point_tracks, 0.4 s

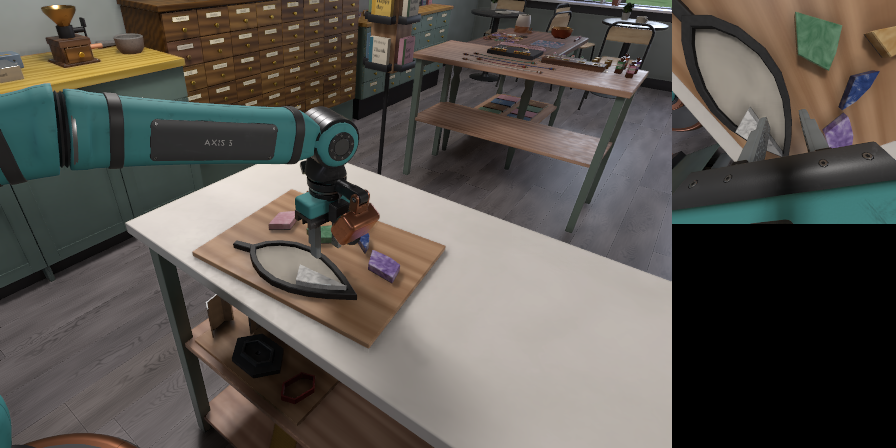R -19 42 833, -2 83 56, 76 -35 55, 41. Camera 1427, 2 -83 -56
0: (325.8, 190.9, 0.766)
1: (312.9, 250.9, 0.816)
2: (337.3, 238.8, 0.849)

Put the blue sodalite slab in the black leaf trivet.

0: (362.2, 173.4, 0.840)
1: (345.2, 226.1, 0.900)
2: (372.9, 222.1, 0.914)
